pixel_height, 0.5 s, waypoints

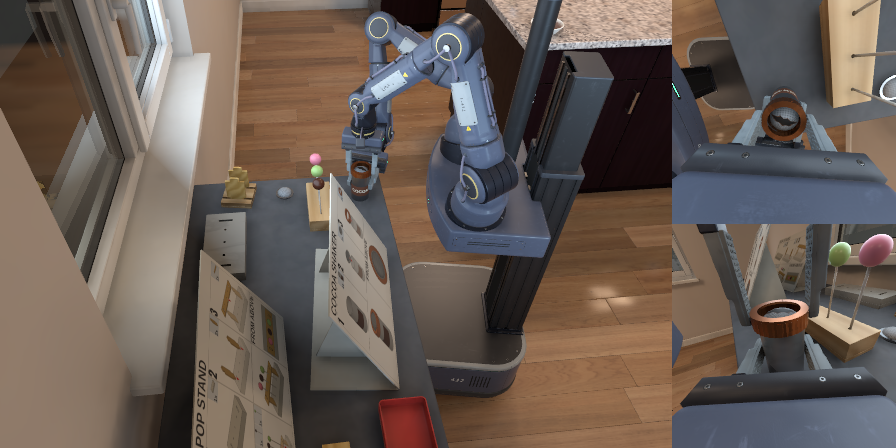R 77 1005 1232, -30 16 -94, -95 0 30, 53. L 78 950 1234, 0 100 0, -98 0 21, 61. Base. Camera 1058, 0 69 72, 100 0 0

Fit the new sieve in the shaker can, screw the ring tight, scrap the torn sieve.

R359182051501500500490 L364165155500515500490 B500500500
